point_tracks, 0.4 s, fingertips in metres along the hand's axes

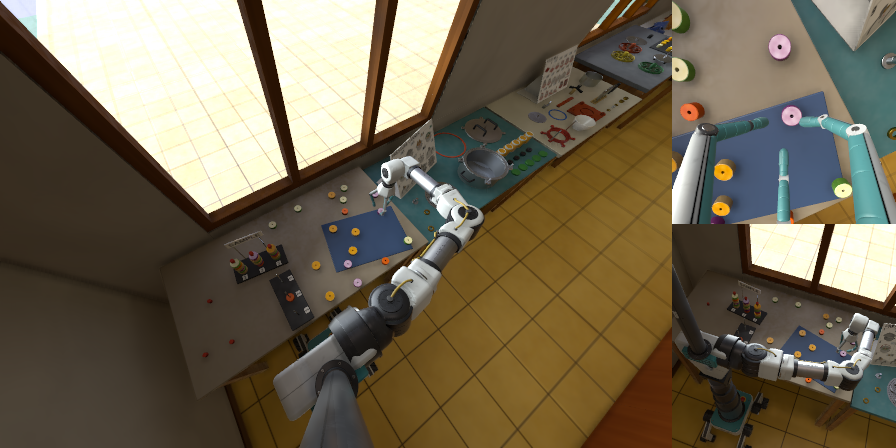R 238 -87 1202, 0 48 88, 87 43 -24, 54, tips 0 -33 200, 29 17 199, -29 17 199. Base. Camera 1093, 0 -48 -88
0: (383.7, 193.4, 1.096)
1: (373.1, 203.9, 1.211)
2: (385.9, 209.6, 1.193)
3 thumb: (0.000, -0.033, 0.200)
4 index: (0.029, 0.017, 0.199)
5 middle: (-0.029, 0.017, 0.199)
base: (0.000, 0.000, 0.000)

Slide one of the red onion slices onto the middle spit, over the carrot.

0: (386.0, 193.7, 1.117)
1: (375.5, 203.9, 1.231)
2: (388.1, 209.5, 1.213)
3 thumb: (0.000, -0.034, 0.199)
